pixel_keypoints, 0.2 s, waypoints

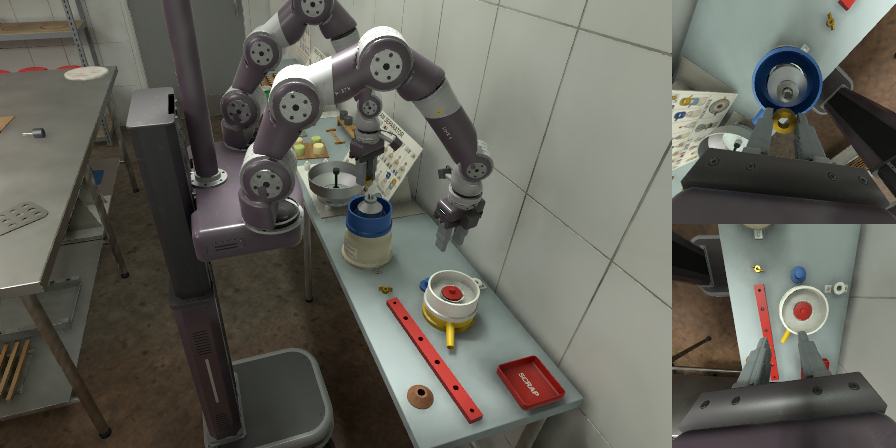R 263 39 997, -4 74 68, 89 -28 35, 39. L 86 -133 1250, -1 81 59, -71 41 -58, 31. Base. Camera 1688, 1 -81 -58

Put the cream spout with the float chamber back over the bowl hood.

R630490496607551500630543493 L534373491527435493536427490 B500500500
